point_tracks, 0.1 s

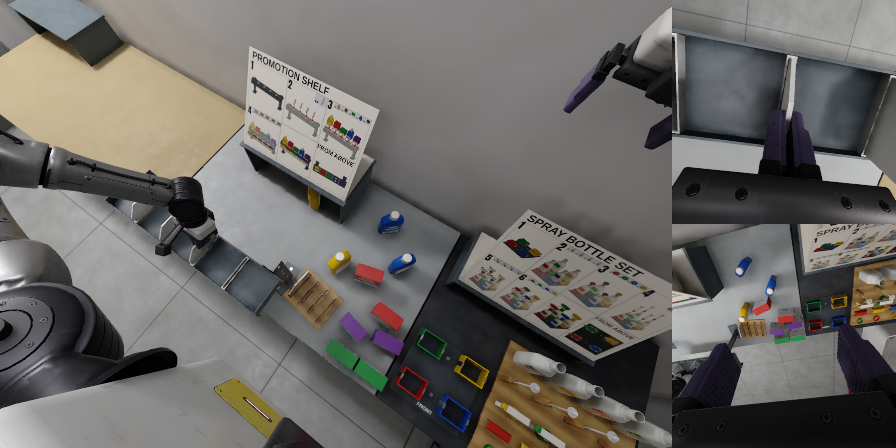R 366 -142 355, 0 36 93, 83 53 -20, 94. L -372 46 752, -19 61 77, -83 -52 20, 3. Base. Head 34 69. Camera 1799, 0 -36 -93
0: (746.7, 14.0, 0.243)
1: (572.9, 94.4, 0.367)
2: (663.9, 133.5, 0.343)
10: (190.1, 212.0, 0.659)
11: (196.7, 237.6, 0.754)
12: (202.8, 242.0, 0.750)
base: (0.000, 0.000, 0.000)
head: (0.601, 1.200)

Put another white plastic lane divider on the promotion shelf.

0: (747.0, 14.0, 0.243)
1: (573.1, 94.4, 0.366)
2: (664.1, 133.6, 0.343)
10: (190.3, 212.2, 0.660)
11: (192.1, 234.2, 0.759)
12: (207.9, 245.7, 0.747)
